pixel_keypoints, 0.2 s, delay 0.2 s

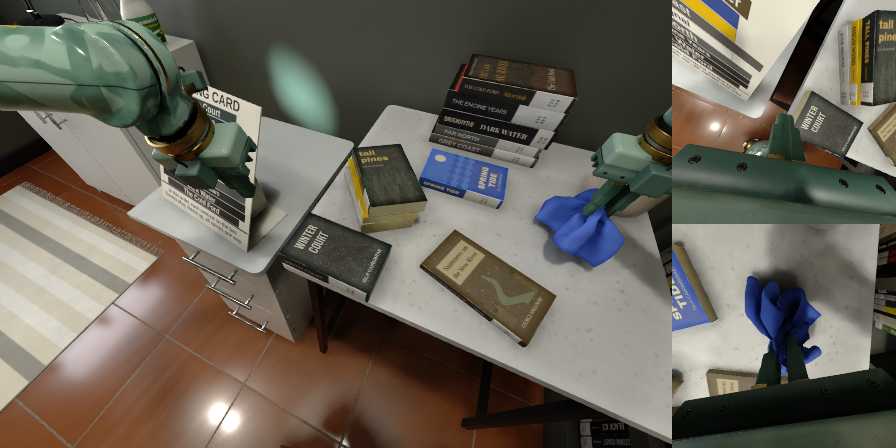R 433 -22 455, 1 61 79, 90 34 -28, 9. L -142 -55 433, 24 38 89, 96 3 -27, 0. Base. Head 9 52. Camera 1190, 0 -62 -78

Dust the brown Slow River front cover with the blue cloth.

R764399468700485472716493475 L356371500 B500500500
